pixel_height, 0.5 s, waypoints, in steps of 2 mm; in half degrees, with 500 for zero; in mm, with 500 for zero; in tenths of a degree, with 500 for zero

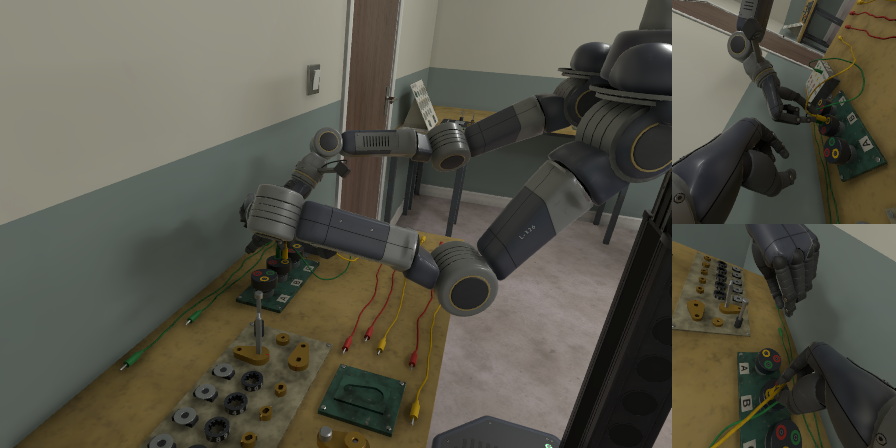R -85 433 863, 3 99 -11, -81 -4 -58, 0, tips 15 39 124, 16 56 126, 6 45 64, -10 42 57, -22 41 52. L -134 375 748, -47 80 37, -18 32 -93, 7, tips 15 -31 124, 16 -63 125, 6 -43 74, -10 -40 66, -22 -39 60. Base. Camera 1333, 2 40 91, 100 -6 0

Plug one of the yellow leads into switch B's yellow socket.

R286249441500500500500t501507498i501492498m500499500r500499501l500500500 L253241479500500500501t500500500i500501500m500500499r500500500l500500500 B500500500
